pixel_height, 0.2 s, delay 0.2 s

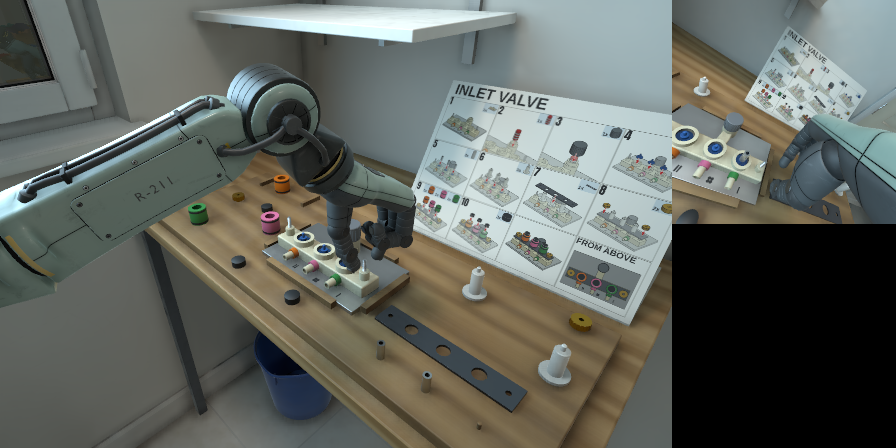R 35 333 468, 1 100 2, 84 -2 54, 10, tips 20 35 149, 21 77 150, 8 52 90, -13 49 80. Base. Camera 448, -1 52 86, 100 2 0

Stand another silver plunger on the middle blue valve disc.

R400302102499500501500t500500500i500500500m500500500r500500500 B500500500
